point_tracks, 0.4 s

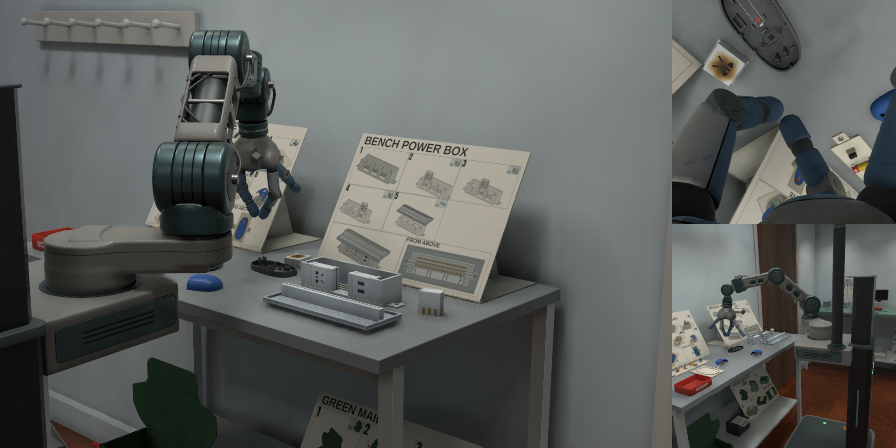R -162 -30 2053, 3 94 33, -79 -18 59, 3, tips 0 -14 158, 124 0 138, 0 8 158, -124 0 138. Base. Camera 523, 0 -98 -21
0: (253.7, 152.5, 2.014)
1: (260.8, 209.6, 2.047)
2: (252.7, 207.7, 2.060)
3: (0.000, -0.014, 0.158)
4: (0.124, 0.000, 0.138)
5: (0.000, 0.008, 0.158)
6: (-0.124, 0.000, 0.138)
base: (0.000, 0.000, 0.000)

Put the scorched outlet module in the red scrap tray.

0: (270.8, 163.3, 2.026)
1: (287.8, 222.7, 2.038)
2: (257.9, 216.5, 2.083)
3: (0.000, -0.040, 0.157)
5: (0.000, 0.040, 0.157)
